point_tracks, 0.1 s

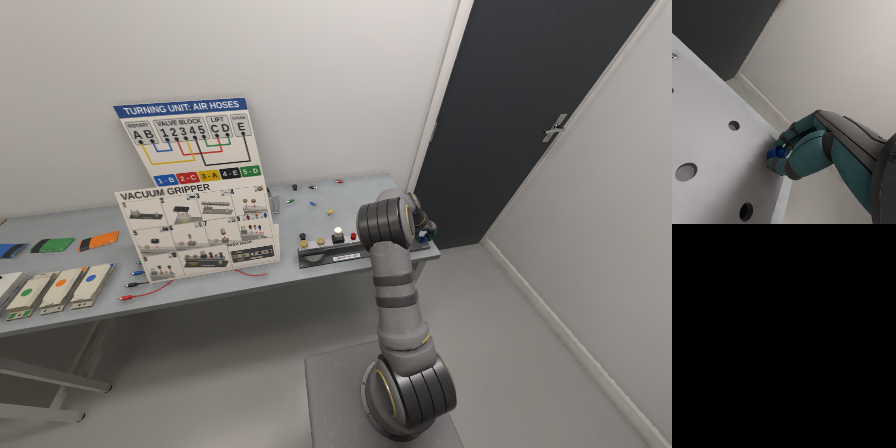R 316 54 828, 0 69 72, 99 -10 9, 13, tips 13 26 104, 18 53 105, 4 51 105. Base. Camera 1518, 0 -69 -72
0: (430.5, 214.2, 0.741)
1: (416.3, 238.1, 0.826)
2: (424.9, 237.1, 0.829)
3: (0.013, 0.026, 0.104)
4: (0.018, 0.053, 0.105)
5: (0.004, 0.051, 0.105)
base: (0.000, 0.000, 0.000)

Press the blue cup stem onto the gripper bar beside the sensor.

0: (433.6, 206.9, 0.717)
1: (420.4, 232.0, 0.803)
2: (425.7, 231.4, 0.805)
3: (0.014, 0.037, 0.101)
4: (0.017, 0.047, 0.103)
5: (0.004, 0.047, 0.104)
